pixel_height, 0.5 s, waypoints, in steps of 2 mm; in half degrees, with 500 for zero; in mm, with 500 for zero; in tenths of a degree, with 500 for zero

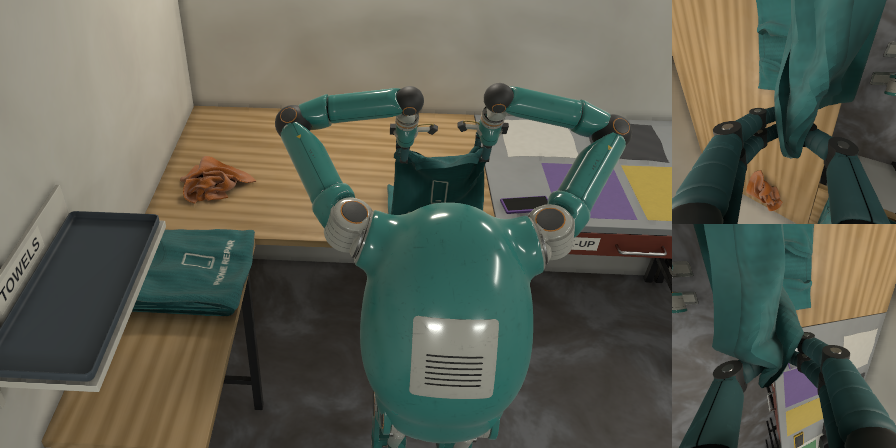R 404 997 1530, 2 93 36, 5 -36 93, 0, tips 0 -9 146, 12 5 147, -12 5 147. L 190 1014 1552, 2 93 38, -4 38 -92, 3, tips 0 11 146, 12 -9 147, -12 -8 147. Base. Camera 2074, 0 63 78, 100 0 0

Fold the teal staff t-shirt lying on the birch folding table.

R481154539501500500500t500528483i500480489m500478488 L402154531502500500497t500475486i500521489m500522489 B498500500
